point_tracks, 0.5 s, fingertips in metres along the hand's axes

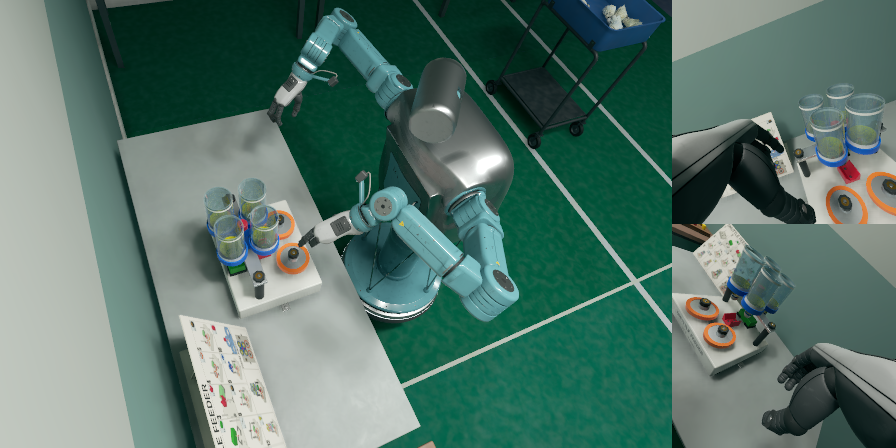R -151 -326 1384, -13 50 85, -76 50 -41, 42, tips 15 18 125, 21 76 125, 4 75 125. L -44 28 1115, -33 21 92, 82 -42 39, 56, tips 15 2 124, 15 -95 126, 6 -44 74. Base. Camera 1330, 13 -51 -85
0: (287.3, 86.2, 1.281)
1: (293.7, 112.1, 1.396)
2: (277.3, 120.2, 1.371)
3 thumb: (0.015, 0.018, 0.125)
4 index: (0.021, 0.076, 0.125)
5 middle: (0.004, 0.075, 0.125)
10: (333.2, 224.1, 1.004)
11: (330.0, 227.9, 1.130)
12: (304.2, 241.1, 1.100)
13 thumb: (0.015, 0.002, 0.124)
14 index: (0.015, -0.095, 0.126)
15 middle: (0.006, -0.044, 0.074)
base: (0.000, 0.000, 0.000)

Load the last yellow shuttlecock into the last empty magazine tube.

0: (287.3, 86.1, 1.281)
1: (293.8, 112.0, 1.396)
2: (277.2, 120.2, 1.371)
10: (365.6, 252.3, 1.003)
11: (368.7, 266.0, 1.121)
12: (339.8, 272.8, 1.101)
14 index: (0.015, -0.094, 0.126)
15 middle: (0.006, -0.043, 0.074)
